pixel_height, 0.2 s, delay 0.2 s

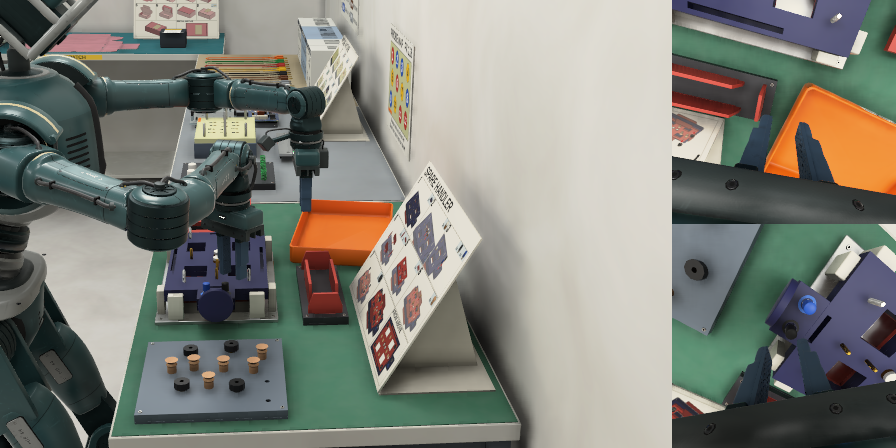R -173 670 1594, 0 100 0, -78 0 62, 29. L -52 631 1860, 0 100 -1, -11 1 99, 27. Base. Camera 763, 1 34 94, 100 -2 0

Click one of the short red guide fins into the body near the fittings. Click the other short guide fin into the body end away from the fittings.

R267265098501533500497 L316227091500500499500 B500500500
